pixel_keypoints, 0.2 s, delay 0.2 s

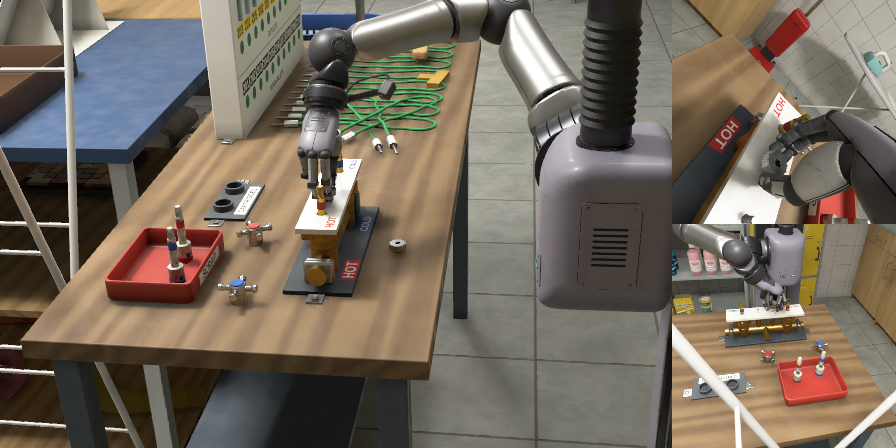R -12 -51 1421, 6 89 45, -31 45 -84, 19, tips 12 24 104, 21 55 105, 6 56 105, -8 35 49. Base. Camera 1495, -6 -89 -44

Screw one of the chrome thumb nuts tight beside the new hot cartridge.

R485330500498445490483449508t502512497i499494498m500493497r500501499 B500500500
